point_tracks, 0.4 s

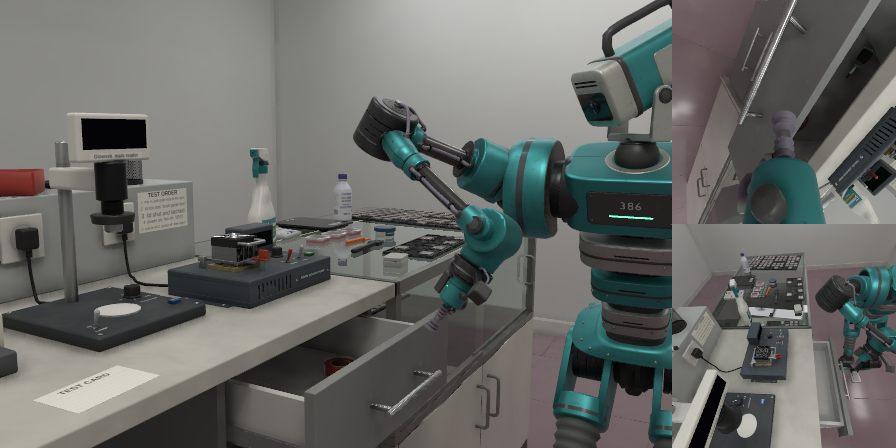R 152 170 1034, -53 83 17, -83 -45 -33, 40. Camera 458, 0 -99 -14
0: (471.5, 267.3, 1.014)
1: (444.0, 335.9, 1.044)
2: (415.0, 321.0, 1.024)

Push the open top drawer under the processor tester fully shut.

0: (473.1, 318.9, 1.035)
1: (451.4, 390.7, 1.047)
2: (422.0, 376.5, 1.029)
